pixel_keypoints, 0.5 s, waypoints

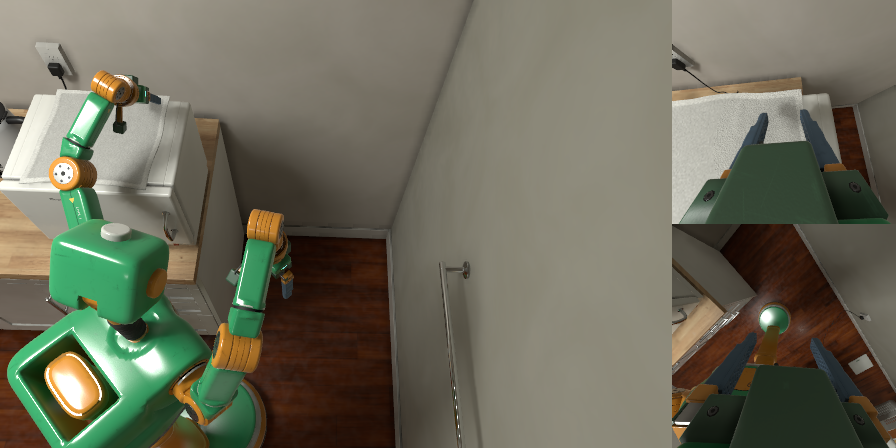R -132 112 1001, -7 47 88, 70 65 -30, 80. L -492 -321 1248, -5 -13 99, 100 5 5, 47. Camera 2286, 7 -47 -88

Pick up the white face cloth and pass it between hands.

R433543500420555500452604500 L299321535328329532302326532
